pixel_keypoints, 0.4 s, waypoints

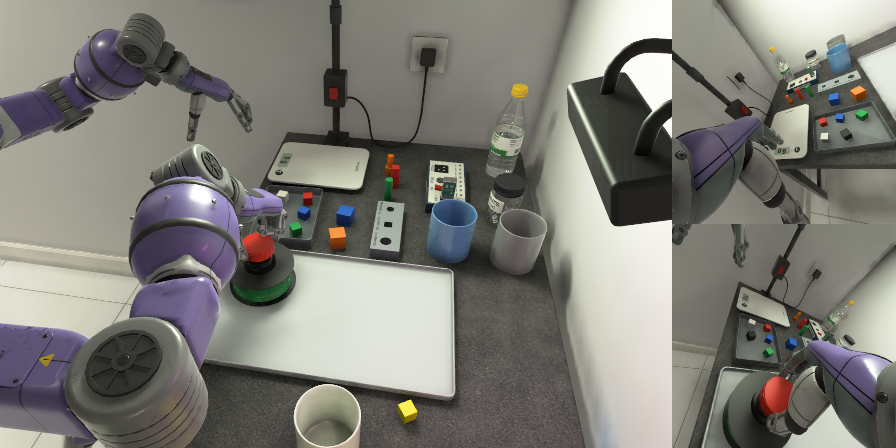R -132 32 807, 0 76 65, 63 -50 59, 49, tips 15 14 124, 24 78 125, 6 77 125, -10 43 56. L -242 -193 991, 0 76 65, -94 23 -27, 96, tips 15 12 123, 21 -106 124, 4 -106 125, -13 -107 122. Base. Camera 649, 0 -76 -65

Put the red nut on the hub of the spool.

R413444503411541509433516498t501519497i499490498m500491497r500500500 L373277500 B500500500
